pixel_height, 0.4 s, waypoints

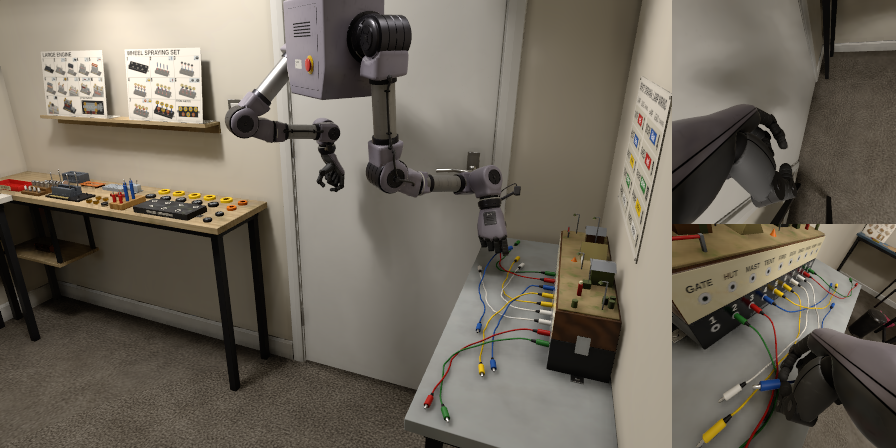R 473 589 1280, 28 95 17, -22 24 -95, 0, tips 14 38 108, 21 50 110, 5 44 63, -12 42 56, -28 40 51. L -49 508 1704, -45 87 -17, -80 -48 -36, 10, tips 15 -29 108, 22 -64 110, 5 -44 74, -11 -40 66, -27 -38 59. Base. Camera 646, -1 35 94, 100 3 0

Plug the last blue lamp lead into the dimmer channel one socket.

R511255056501554509501t503509496i499491494m500500500r500500500l500500500 L325189138500500500501t499500500i500500500m500500500r500500500l500500500 B500500500
